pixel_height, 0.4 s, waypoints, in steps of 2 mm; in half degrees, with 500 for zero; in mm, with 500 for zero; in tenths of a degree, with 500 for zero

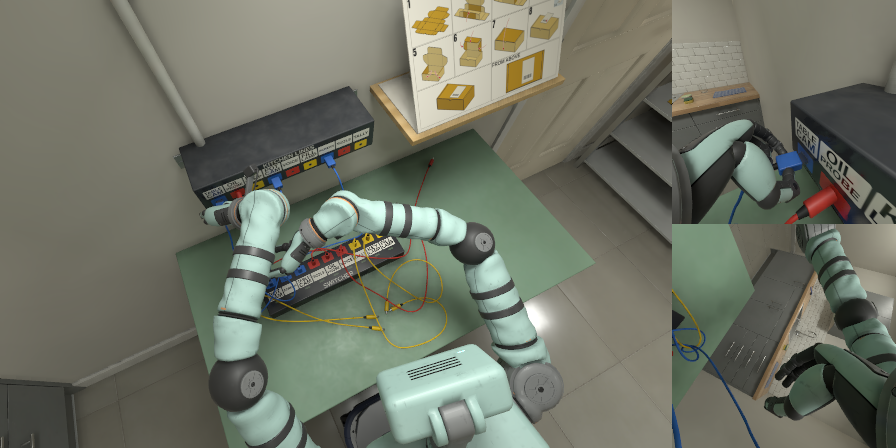R -172 687 276, -84 50 21, -25 0 -97, 23, tips 12 21 105, 18 57 105, 3 57 105. L -284 660 391, -25 76 60, 93 1 37, 8, tips 12 -25 91, 15 -52 93, 5 -38 53. Base. Camera 1806, -3 88 47, 100 3 0

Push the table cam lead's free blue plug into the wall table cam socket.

R267259560500500500501t500500500i500500500m500500500 L222206572500500500492t506476484i506527477m500500500 B500500500
